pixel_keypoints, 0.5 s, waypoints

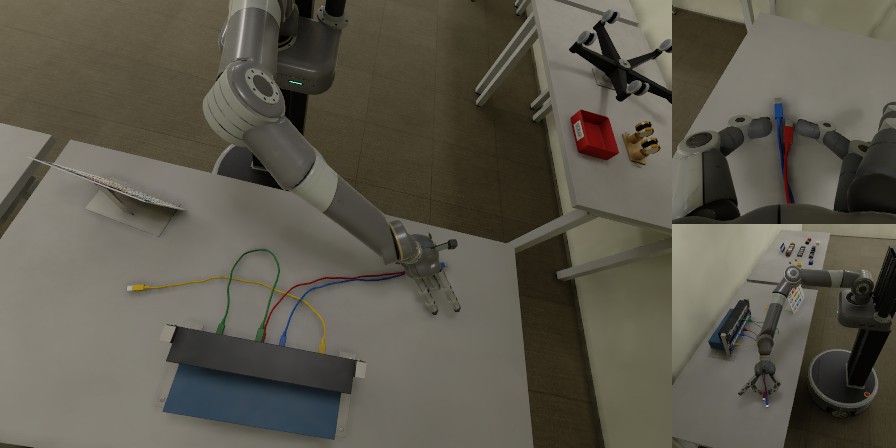R 291 117 867, 61 28 74, 7 91 -40, 28, tips 0 -27 157, 30 125 157, 0 25 160, -30 123 158. Base. Camera 820, 18 -40 -90

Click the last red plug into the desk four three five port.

R591550546605546544609574541t500500500m500500500r500502499 B500500500
